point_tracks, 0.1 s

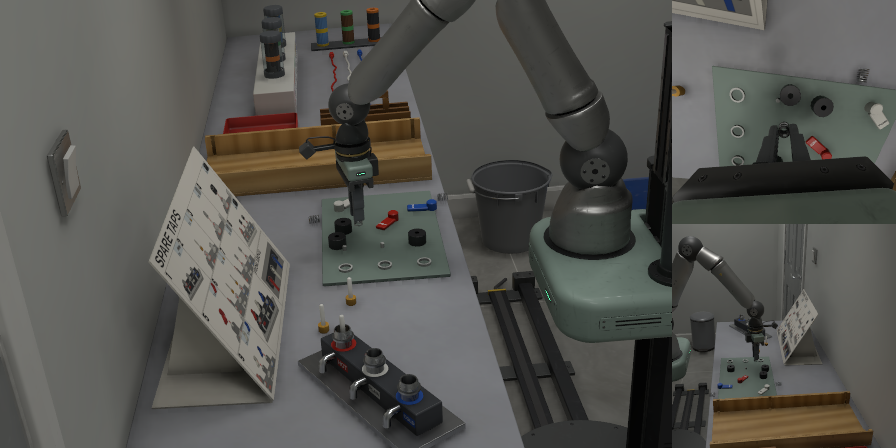R 41 -24 1826, 8 88 47, -23 -44 87, 16. Base. Camera 1710, -8 -88 -46
0: (352.0, 154.8, 1.770)
1: (358.4, 214.9, 1.811)
2: (353.9, 207.1, 1.842)
base: (0.000, 0.000, 0.000)

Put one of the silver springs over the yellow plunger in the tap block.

0: (349.7, 162.0, 1.714)
1: (355.9, 223.2, 1.757)
2: (352.1, 216.6, 1.782)
